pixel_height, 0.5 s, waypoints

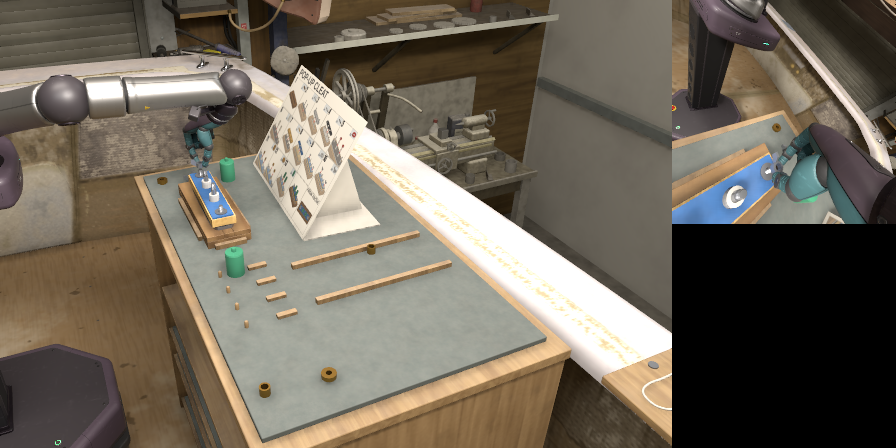R -329 678 1413, -2 100 0, -83 -2 56, 4, tips 15 33 124, 16 59 125, 6 45 63, -10 43 56, -22 42 51. Base. Camera 792, 0 52 85, 100 0 0

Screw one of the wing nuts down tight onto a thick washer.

R200165098500500500496t502511497i502490497m500500501r500500500l500500500 B500500500
